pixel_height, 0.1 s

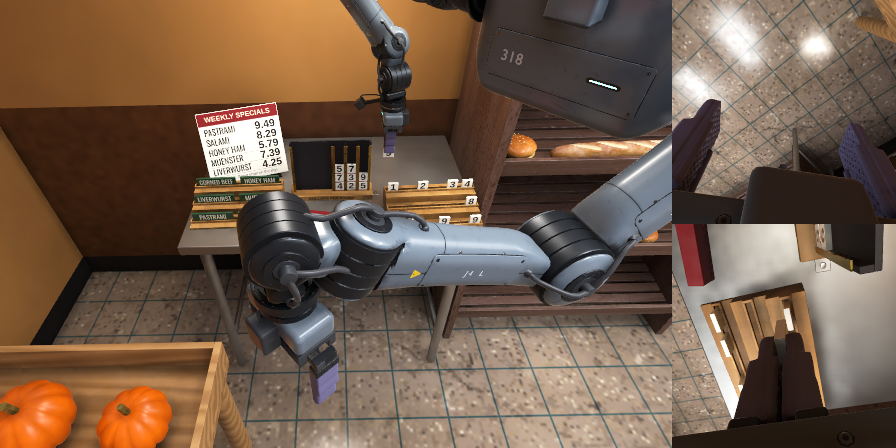R 143 637 1023, 0 100 0, -2 0 100, 7. L -56 466 261, 0 100 0, -65 0 76, 94. Base. Camera 857, -1 68 74, 100 2 0

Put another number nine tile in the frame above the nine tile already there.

R377134245499501500493 L296358392 B500500500
